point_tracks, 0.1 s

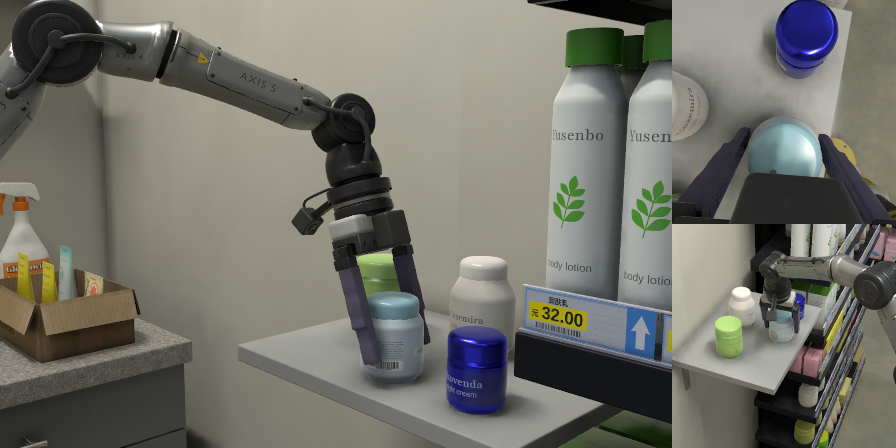R 63 125 754, 23 97 -8, -67 10 -73, 74. Camera 266, 0 -99 -14
0: (368.1, 230.9, 0.764)
1: (421.5, 332.0, 0.789)
2: (366.6, 352.1, 0.720)

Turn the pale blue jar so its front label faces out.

0: (367.5, 230.5, 0.764)
1: (421.5, 331.3, 0.789)
2: (366.6, 351.7, 0.720)
